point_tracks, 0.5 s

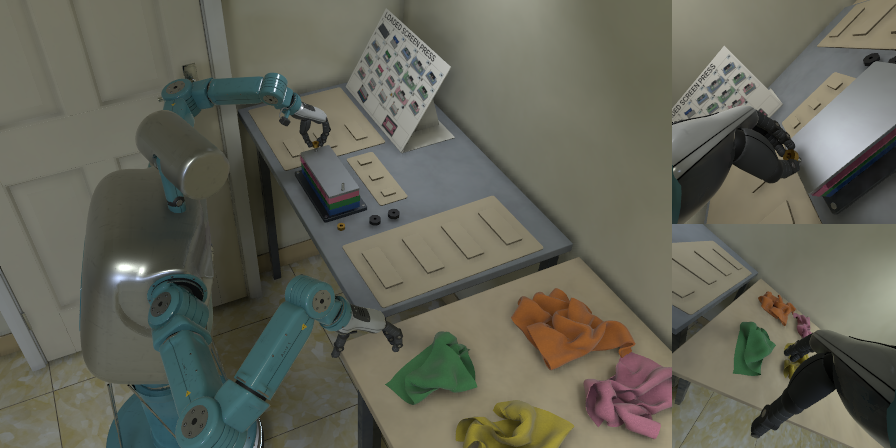R 58 245 1390, 2 73 68, 98 -15 13, 96, tips 15 -12 123, 21 106 124, 4 106 125. L -60 -238 2033, 3 73 68, -93 27 -26, 14, tips 15 -32 124, 24 -61 125, 6 -62 125. Base. Camera 1318, -2 -73 -68
0: (364.5, 306.9, 1.309)
1: (335.5, 351.5, 1.382)
2: (392.5, 341.4, 1.398)
3: (0.015, -0.012, 0.123)
4: (0.021, 0.106, 0.124)
5: (0.004, 0.106, 0.125)
10: (312.3, 105.9, 1.951)
11: (308.7, 142.3, 2.029)
12: (319.8, 139.5, 2.037)
13: (0.015, -0.032, 0.124)
14: (0.024, -0.061, 0.125)
15: (0.006, -0.062, 0.125)
base: (0.000, 0.000, 0.000)

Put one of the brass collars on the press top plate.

10: (312.5, 111.0, 1.963)
11: (311.2, 146.4, 2.042)
12: (317.7, 144.8, 2.047)
13: (0.016, -0.040, 0.122)
14: (0.023, -0.057, 0.124)
15: (0.006, -0.058, 0.123)
